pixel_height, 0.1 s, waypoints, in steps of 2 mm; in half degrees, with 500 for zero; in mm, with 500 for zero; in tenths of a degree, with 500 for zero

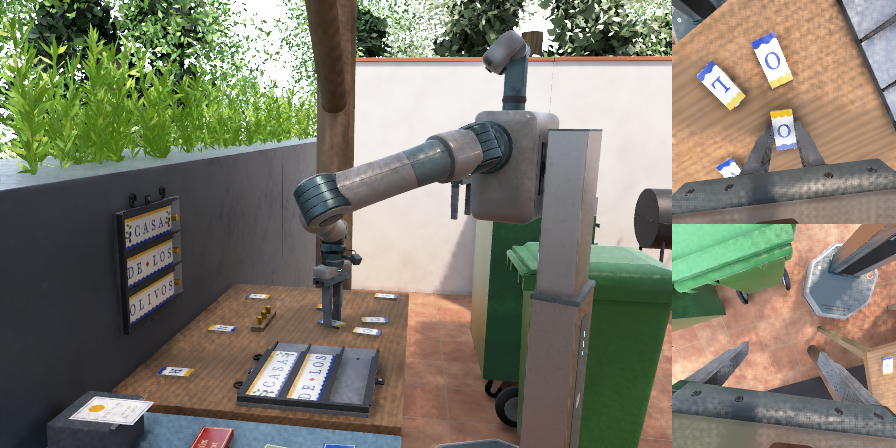R 483 331 2051, 0 100 0, -56 0 -83, 128. L -4 552 1481, 0 100 0, -54 0 -84, 37. Base. Camera 1367, 0 18 98, 100 -1 0

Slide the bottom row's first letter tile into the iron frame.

R460213518500500499500 L332312420500501500463 B499500500
